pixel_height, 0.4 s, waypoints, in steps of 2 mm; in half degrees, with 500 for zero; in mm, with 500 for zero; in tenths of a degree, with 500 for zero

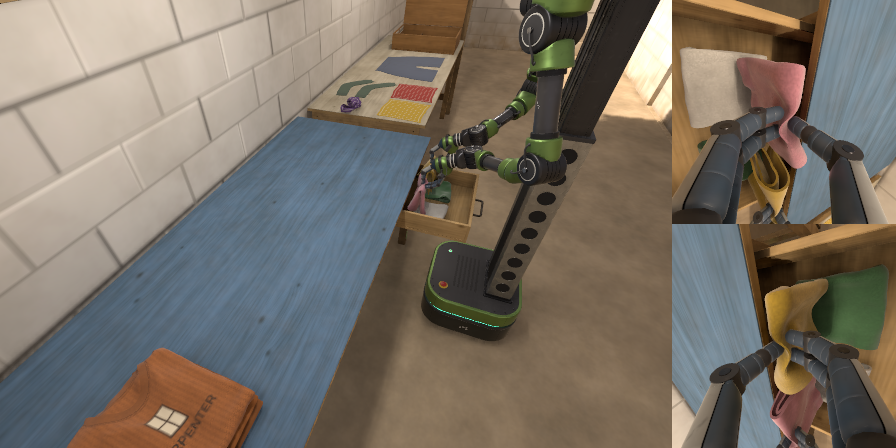R 456 883 1431, -42 89 18, 82 46 -34, 2, tips 0 -8 144, 12 10 146, -12 11 147. L 385 885 1255, -42 89 17, -82 -46 33, 4, tips 0 12 144, 12 -9 146, -12 -8 146. Base. Camera 1725, -1 67 75, 100 2 0

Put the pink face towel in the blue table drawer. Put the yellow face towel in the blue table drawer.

R447174392500500500498t500513494i500489495m500487494 L440196392500500500496t500487495i500510496m500510496 B500500500
